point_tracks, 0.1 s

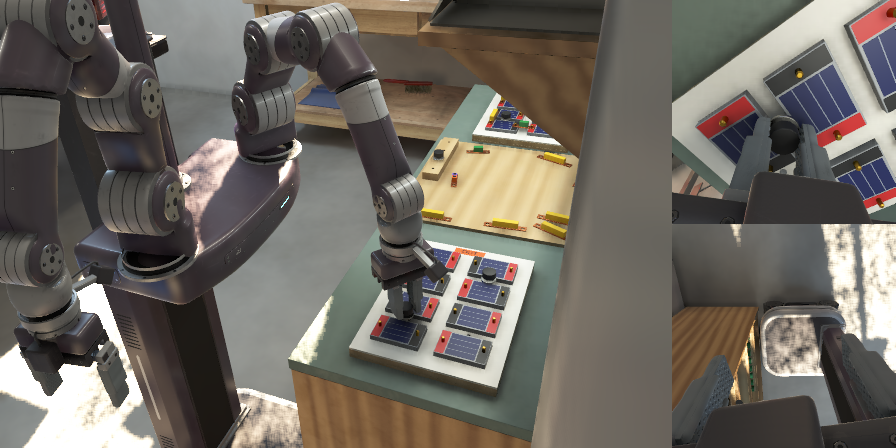R -338 222 835, 8 82 56, -97 -7 24, 94. L 122 143 1076, 12 82 56, 92 -30 25, 24. Base. Camera 782, -7 -83 -56
0: (55.2, 321.7, 0.768)
1: (121.9, 392.9, 0.822)
2: (48.2, 381.3, 0.849)
10: (401.1, 250.5, 1.008)
11: (416.2, 301.2, 1.081)
12: (393.6, 309.6, 1.070)
base: (0.000, 0.000, 0.000)

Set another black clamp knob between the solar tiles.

0: (55.1, 321.7, 0.768)
1: (121.8, 392.8, 0.822)
2: (48.2, 381.3, 0.849)
10: (401.1, 250.4, 1.010)
11: (420.2, 299.5, 1.084)
12: (389.5, 311.0, 1.069)
